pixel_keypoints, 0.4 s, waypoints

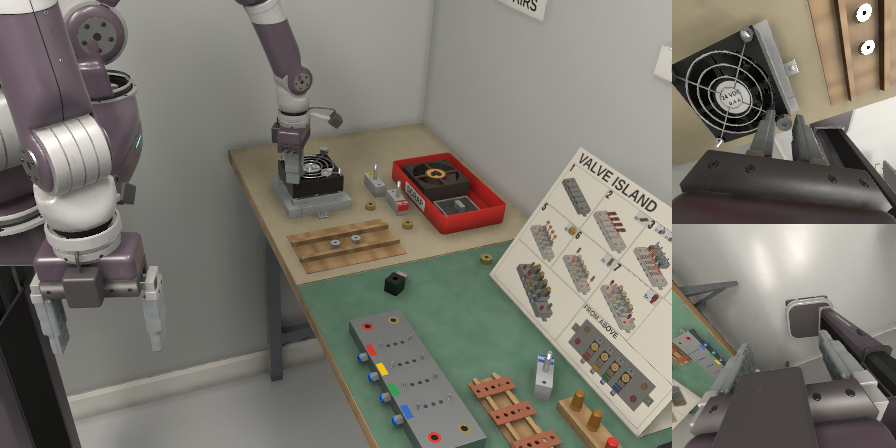R -247 123 716, -2 84 55, -100 2 -7, 94. L -90 -110 1442, -2 84 55, -20 53 -82, 26. Base. Camera 799, 2 -84 -55

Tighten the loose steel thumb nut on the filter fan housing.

R253532500 L457350500459428507457421492 B500500500
